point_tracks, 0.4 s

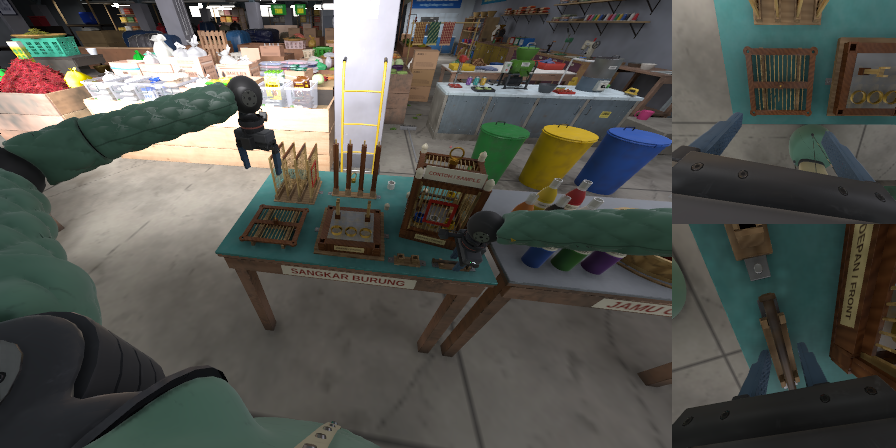R 413 132 774, 4 60 80, 14 -80 59, 37. L -239 -183 728, 0 74 67, 93 24 -27, 110. Base. Head 21 42. Camera 1383, 0 -74 -67
0: (470.1, 243.0, 0.678)
1: (456.0, 268.9, 0.757)
2: (453.1, 254.0, 0.791)
10: (252.4, 128.8, 0.648)
11: (278.9, 170.1, 0.711)
12: (245.0, 163.4, 0.745)
base: (0.000, 0.000, 0.000)
head: (0.363, 0.726)

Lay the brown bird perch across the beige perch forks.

0: (469.8, 243.1, 0.679)
1: (454.8, 264.0, 0.769)
2: (453.8, 258.7, 0.781)
10: (252.2, 128.8, 0.647)
11: (278.8, 170.2, 0.711)
12: (244.9, 163.4, 0.745)
